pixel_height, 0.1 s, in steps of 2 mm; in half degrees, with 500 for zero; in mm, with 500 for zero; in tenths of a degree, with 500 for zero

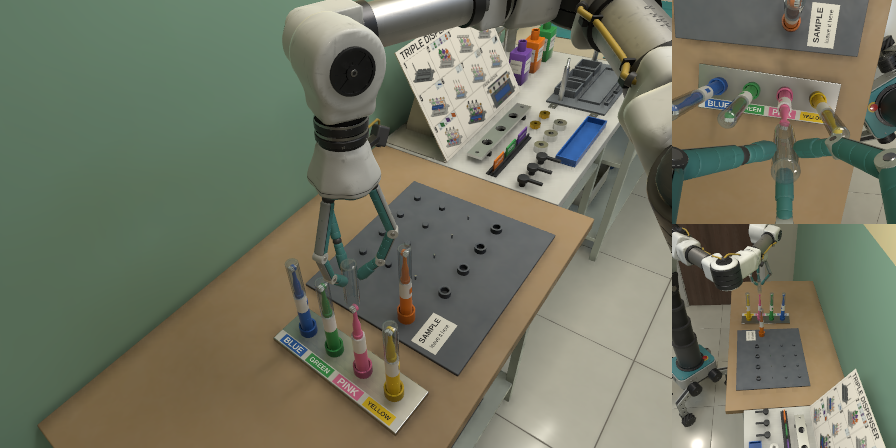R -39 496 446, -6 100 -7, 44 -4 -90, 16, tips 0 -13 198, 13 8 199, -13 8 198. Base. Camera 1610, -8 67 74, 99 11 0

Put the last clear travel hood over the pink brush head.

R350281545500500498485t500514496i480488492m521489491 B500500500
